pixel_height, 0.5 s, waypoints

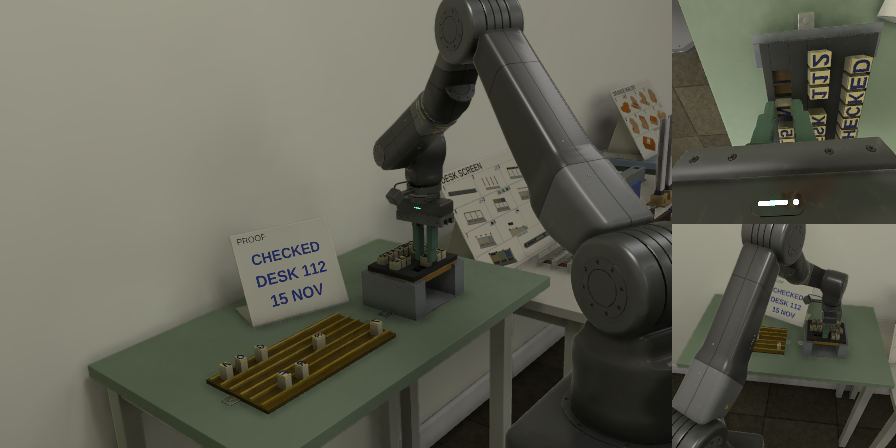R 154 498 1337, 0 100 0, -74 0 68, 19. Base. Camera 609, -2 30 95, 100 6 0

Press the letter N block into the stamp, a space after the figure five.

R425259101500502500481 B500500500
